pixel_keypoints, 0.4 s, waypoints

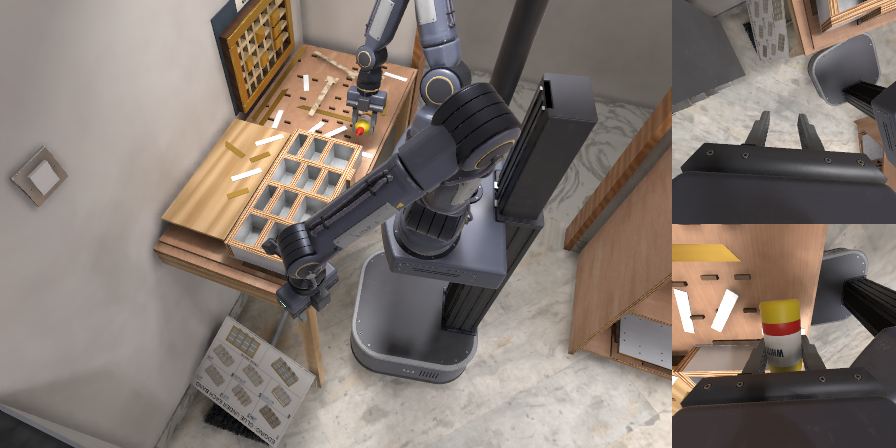R 84 -295 1374, -7 75 65, 96 24 -18, 43. L -49 166 888, 2 56 83, 72 -58 37, 40. Base. Camera 1879, -2 -56 -83

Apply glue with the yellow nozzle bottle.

R521293468512348473530345484 L470582500 B500500500
